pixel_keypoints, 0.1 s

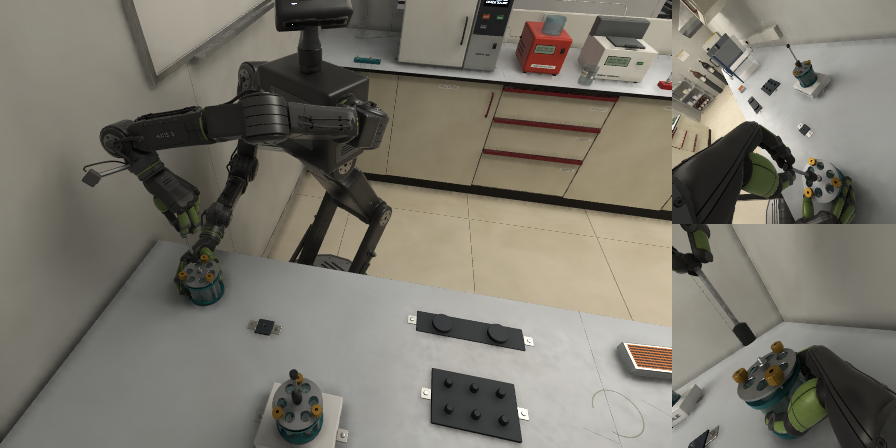R -347 158 973, 43 83 -34, -85 25 -46, 72, tips 15 10 124, 21 103 125, 4 90 126, -13 92 122, -27 93 108. L -345 12 839, -1 73 69, -89 -32 33, 6, tips 15 -34 124, 24 -54 125, 7 -57 125, -10 -43 56, -22 -42 51. Base. Camera 824, 1 -73 -69

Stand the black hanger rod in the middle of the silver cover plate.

R355530500382581497353595504t499526497i501488503m500492499r501497500l500500500 L334453513346512511352515513t501493498i499503499m500504498r500501500l500500500 B500500500
